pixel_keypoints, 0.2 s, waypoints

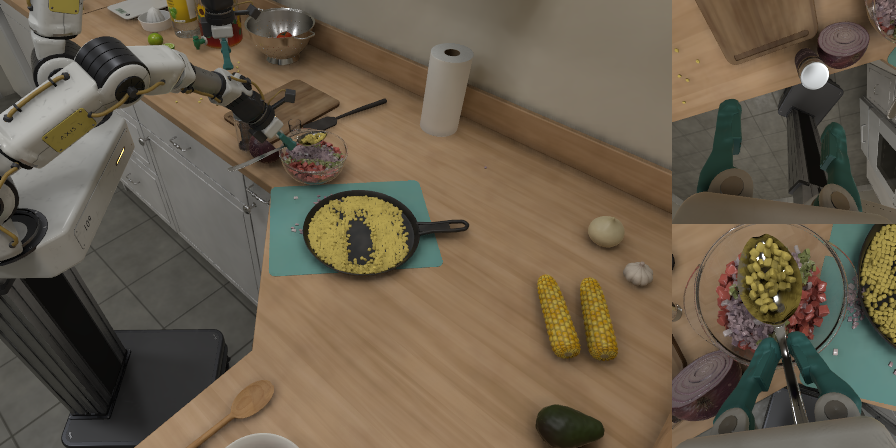R -117 -201 1181, 55 46 70, 49 50 -71, 7. L -273 -418 1198, 0 69 72, 22 70 -68, 72. Camera 824, 0 -69 -72

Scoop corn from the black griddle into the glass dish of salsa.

R419328505449369505452375510 L382177500
